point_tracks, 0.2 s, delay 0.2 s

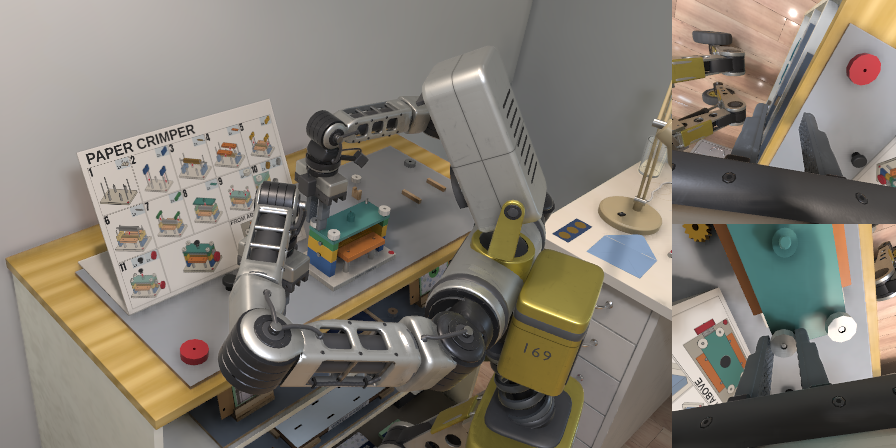R -40 -8 1579, -11 82 56, 62 50 -60, 23. L -111 138 1284, -10 82 56, -82 -39 42, 33. Base. Camera 1016, 10 -82 -56
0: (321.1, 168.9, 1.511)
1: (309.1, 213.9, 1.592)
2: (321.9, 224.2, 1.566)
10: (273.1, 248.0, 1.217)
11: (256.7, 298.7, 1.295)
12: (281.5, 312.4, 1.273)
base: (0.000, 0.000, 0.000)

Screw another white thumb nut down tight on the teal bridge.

0: (321.5, 168.9, 1.511)
1: (317.0, 216.4, 1.587)
2: (314.7, 221.6, 1.571)
10: (273.2, 248.1, 1.217)
11: (256.8, 298.8, 1.295)
12: (281.5, 312.5, 1.273)
